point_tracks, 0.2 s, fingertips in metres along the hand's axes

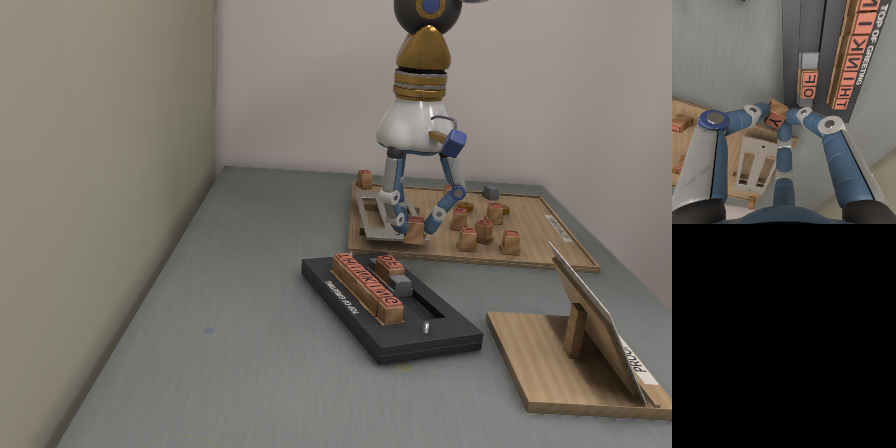R 86 -4 857, -6 94 32, -98 -11 14, 14, tips 0 -27 146, 8 5 146, -7 5 146. Base. Camera 347, 6 -94 -32
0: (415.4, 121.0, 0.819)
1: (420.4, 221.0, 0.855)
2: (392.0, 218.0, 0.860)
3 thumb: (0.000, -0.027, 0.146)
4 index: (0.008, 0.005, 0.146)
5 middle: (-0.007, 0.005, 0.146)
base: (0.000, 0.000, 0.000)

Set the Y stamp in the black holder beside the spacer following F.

0: (413.4, 131.3, 0.766)
1: (412.7, 235.7, 0.806)
2: (395.5, 235.9, 0.803)
3 thumb: (0.000, -0.020, 0.143)
4 index: (0.006, 0.001, 0.144)
5 middle: (-0.005, 0.000, 0.144)
